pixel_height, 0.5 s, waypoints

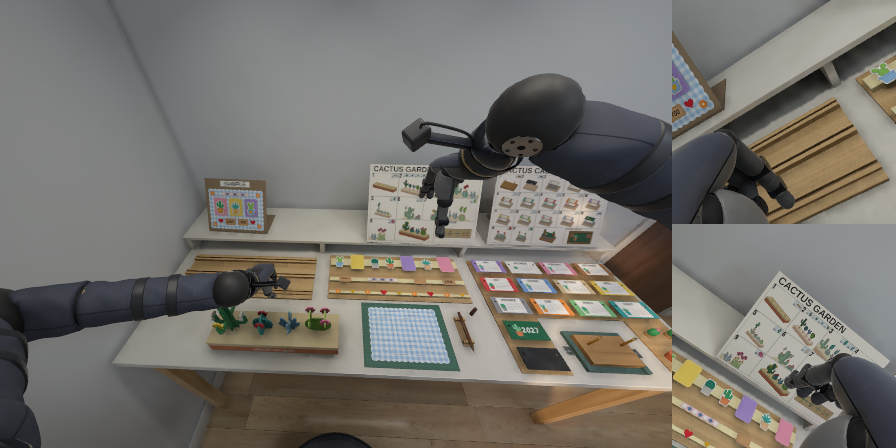R 184 261 339, 0 100 0, 8 0 100, 96, tips 15 -12 123, 21 106 124, 4 106 125, -13 107 122, -28 104 102. L -183 586 372, 11 99 5, 4 5 -100, 6, tips 15 -32 125, 16 -61 126, 7 -43 74, -10 -40 66, -22 -39 60. Base. Head 5 41. Camera 729, 0 66 75, 100 0 0

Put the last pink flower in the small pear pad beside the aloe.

R432209467 L243281062494502509501t500500500i500500500m500500500r500500500l500500500 B500500500 E501501
